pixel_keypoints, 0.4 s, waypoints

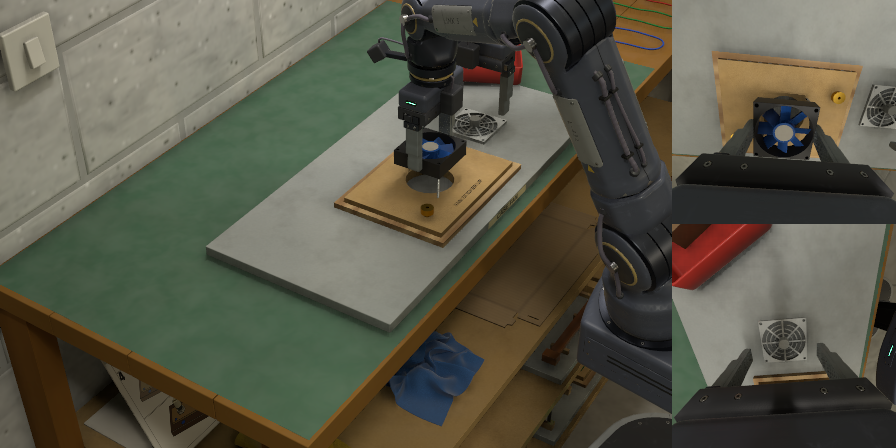R 230 -206 1809, 4 80 59, 82 31 -48, 92. L 143 -114 1661, 4 80 59, 57 -50 65, 79. Base. Camera 986, -4 -81 -59

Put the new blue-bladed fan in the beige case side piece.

R640216501618306496657323506 L594289502608372500578413504 B500500500
